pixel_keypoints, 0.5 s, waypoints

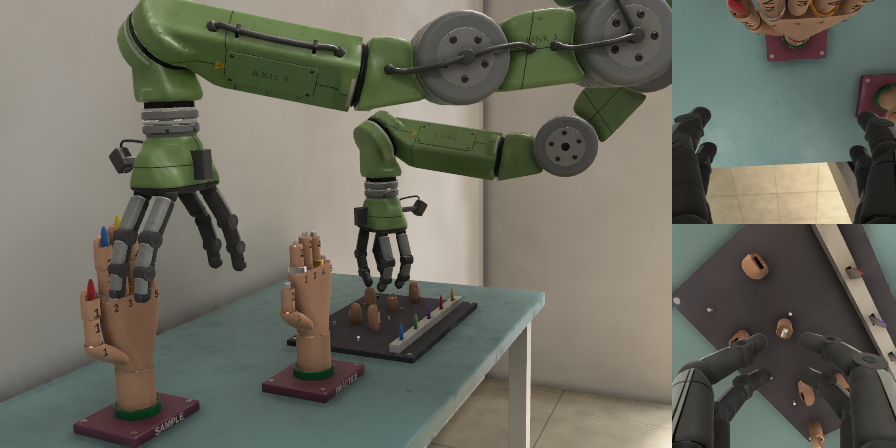R 85 99 1305, 3 99 16, 47 13 -87, 27, tips 18 -22 146, 18 21 146, -18 22 147, -18 -21 147. L -169 53 802, 4 99 16, 54 -16 83, 126, tips 18 74 147, 18 -74 147, -18 -74 147, -18 74 147. Base. Camera 1185, -3 -99 -16

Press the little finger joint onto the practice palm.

R544483499537578501553586497i500501500m500500499r500500499 L339407500390550500295593499 B500500500
